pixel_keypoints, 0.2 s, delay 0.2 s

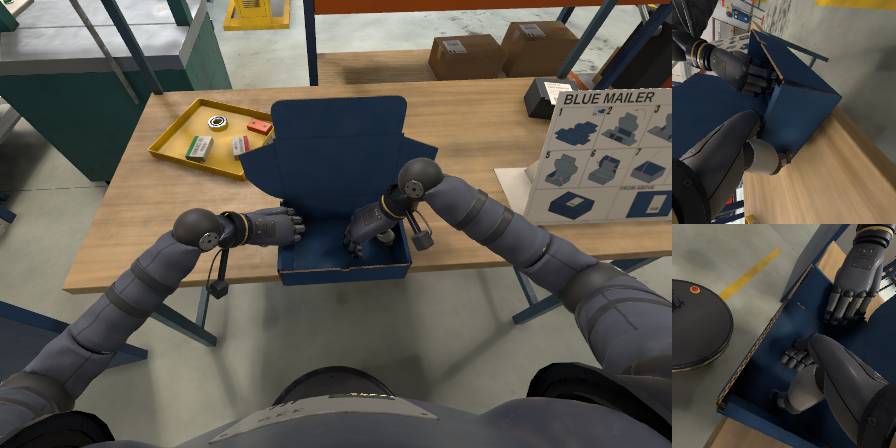R 82 58 660, 21 52 83, -98 18 13, 45, tips 15 17 124, 21 77 125, 4 76 125, -12 77 121, -27 80 109. L -123 24 671, -3 2 100, -100 5 -3, 14, tips 15 -44 123, 21 -73 126, 4 -73 125, -12 -70 122, -27 -69 109. Base. Head -5 57. Camera 1429, 0 -54 -84

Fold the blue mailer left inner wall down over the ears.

R527499513551535509520544512t500500500i500512501m500500500r500500500l500500500 L436515501441514501450514501t504472485i500517496m500505499r500505499l500501500 B500500500
